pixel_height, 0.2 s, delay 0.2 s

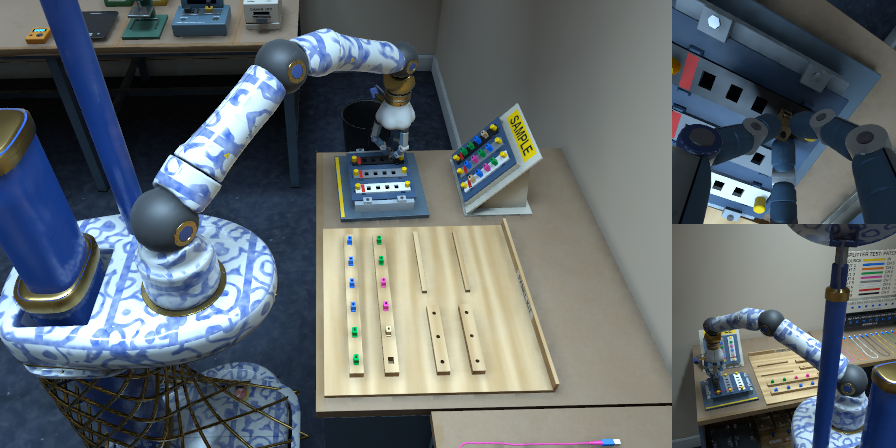R 132 883 1131, -2 100 4, 100 2 2, 9, tips 0 -12 146, 12 7 146, -11 6 147. Base. Camera 962, -1 71 70, 100 1 0

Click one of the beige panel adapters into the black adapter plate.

R391150076500500500491t500504498i492496496m507497497 B500500500
